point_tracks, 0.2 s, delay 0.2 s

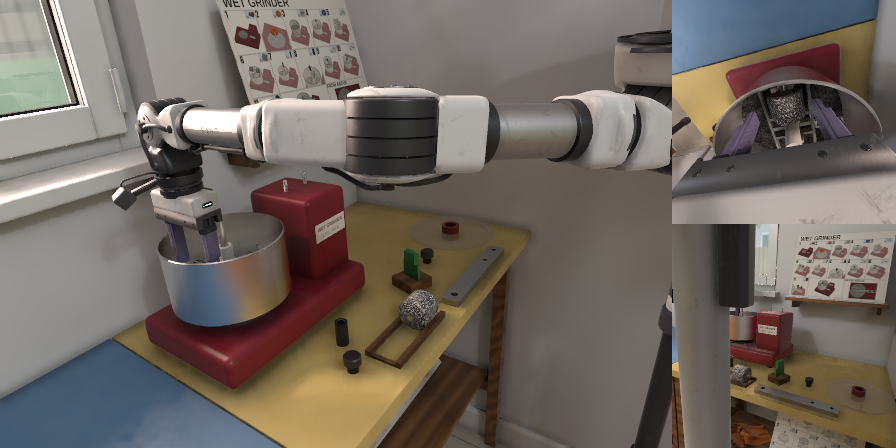R -225 61 731, 8 92 38, -79 -17 59, 74. Base. Camera 498, -8 -92 -38
0: (181.6, 190.2, 0.686)
1: (215.3, 267.0, 0.704)
2: (179.8, 254.3, 0.759)
base: (0.000, 0.000, 0.000)

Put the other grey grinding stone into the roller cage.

0: (212.8, 154.0, 0.648)
1: (248.4, 236.3, 0.665)
2: (207.1, 225.0, 0.722)
